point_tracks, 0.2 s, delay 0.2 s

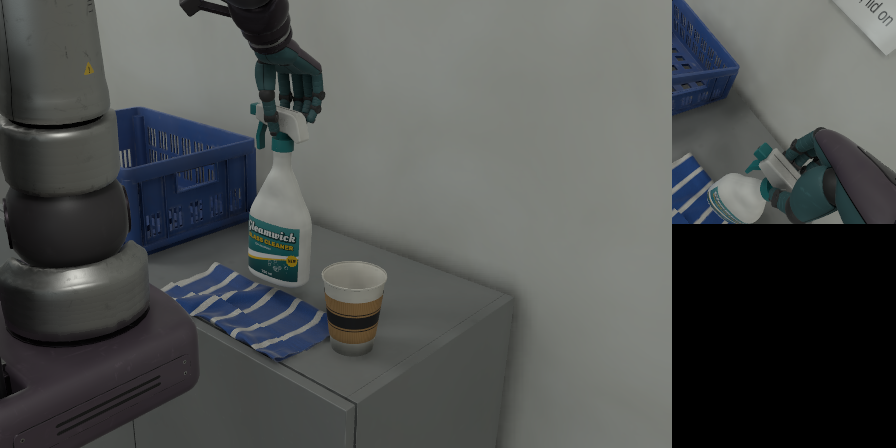R -81 -145 1046, -3 93 36, 40 -32 86, 18, tips 16 32 124, 21 67 125, 4 64 125, -12 61 121, -27 62 109. Camera 544, 2 -93 -37
0: (278.9, 37.8, 1.002)
1: (272.7, 125.4, 1.030)
2: (285.0, 120.0, 1.063)
3: (0.016, 0.032, 0.124)
4: (0.021, 0.067, 0.125)
5: (0.004, 0.064, 0.125)
6: (-0.012, 0.061, 0.121)
7: (-0.027, 0.062, 0.109)

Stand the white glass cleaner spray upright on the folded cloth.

0: (252.7, 51.3, 0.994)
1: (249.5, 137.8, 1.029)
2: (259.4, 134.4, 1.048)
3: (0.015, 0.059, 0.113)
4: (0.020, 0.051, 0.120)
5: (0.005, 0.054, 0.121)
6: (-0.012, 0.057, 0.120)
